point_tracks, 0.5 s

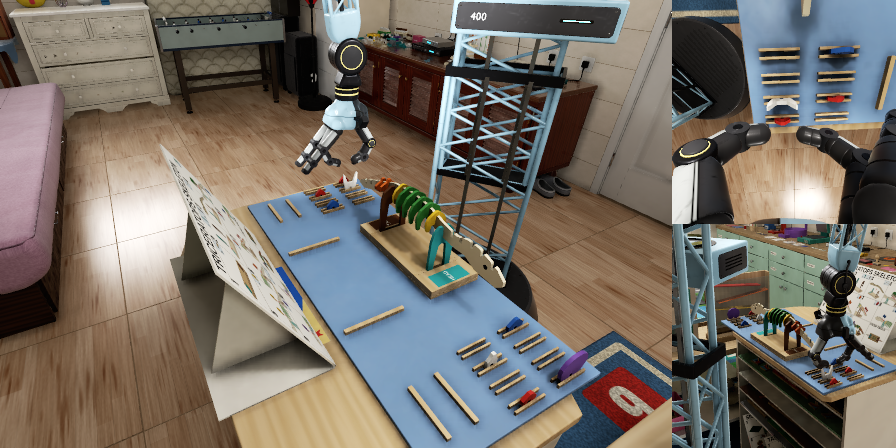R 27 -166 1114, 0 87 49, -92 19 -34, 30, tips 0 -28 158, 30 125 157, 0 25 160, -30 123 159. Base. Camera 1348, -1 -83 -56
0: (345.4, 119.1, 1.055)
1: (352.9, 161.4, 1.122)
2: (336.3, 164.0, 1.105)
3: (0.000, -0.028, 0.158)
4: (0.030, 0.125, 0.157)
5: (0.000, 0.025, 0.160)
6: (-0.030, 0.123, 0.159)
base: (0.000, 0.000, 0.000)

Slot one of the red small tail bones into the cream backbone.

0: (343.1, 130.2, 1.085)
1: (350.3, 170.9, 1.152)
2: (334.1, 173.3, 1.135)
3: (0.000, -0.028, 0.157)
5: (0.000, 0.025, 0.161)
6: (-0.030, 0.126, 0.156)
base: (0.000, 0.000, -0.001)
